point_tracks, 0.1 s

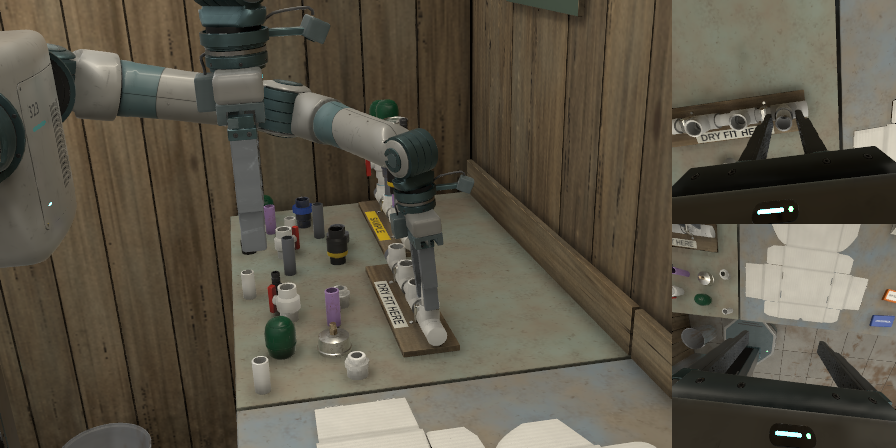R -91 -9 843, 6 93 36, 11 35 -93, 128. L 158 125 1325, 15 92 36, 14 34 -93, 42. Base. Camera 682, -6 -93 -36
0: (241.1, 107.6, 0.800)
1: (251.8, 193.8, 0.912)
2: (252.9, 239.7, 0.774)
10: (418.9, 231.5, 1.282)
11: (431.1, 302.9, 1.296)
12: (421.9, 287.6, 1.354)
base: (0.000, 0.000, 0.000)

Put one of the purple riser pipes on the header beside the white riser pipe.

0: (241.0, 107.7, 0.800)
1: (251.7, 193.9, 0.912)
2: (252.8, 239.8, 0.774)
10: (418.1, 221.5, 1.276)
11: (430.4, 293.3, 1.290)
12: (421.2, 278.3, 1.348)
